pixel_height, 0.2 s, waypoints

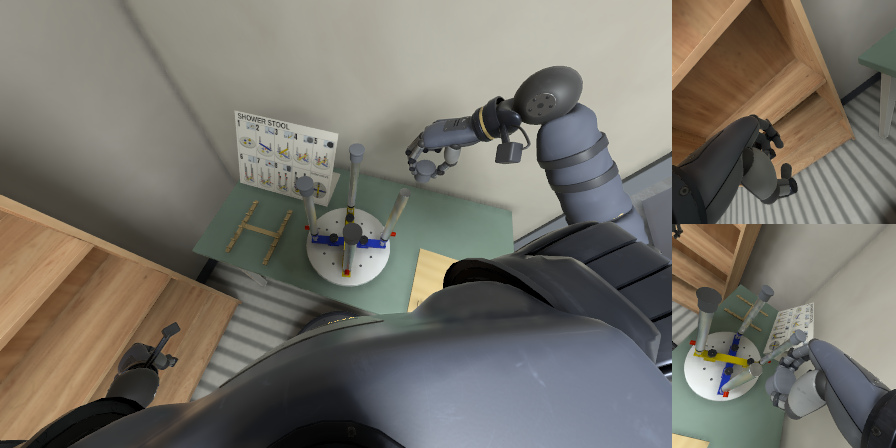R 204 394 349, 2 100 2, -89 1 45, 27, tips 15 25 124, 24 66 125, 5 69 125, -10 43 56, -22 42 51. L -456 688 -28, 0 100 0, 94 0 -34, 14, tips 17 -27 106, 17 -67 108, 6 -44 74, -10 -40 66, -21 -39 60. Base. Head -20 62. Camera 821, 0 88 47, 100 0 0

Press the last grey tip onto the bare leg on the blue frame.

R416171443497489502485t504540482i496477492m500479491r500500500l500500500 L163354133500500500499t499500500i500500500m500500499r500500499l500499500 B500500500 E501500
